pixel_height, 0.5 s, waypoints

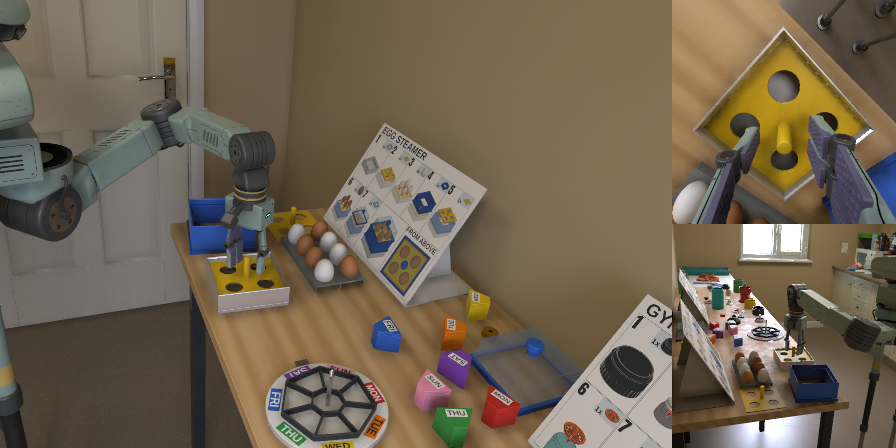R -117 644 1035, 0 100 0, -91 0 42, 50. Base. Camera 716, 5 46 89, 99 -11 0

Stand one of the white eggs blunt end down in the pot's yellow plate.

R265231112500500500500 B500500500
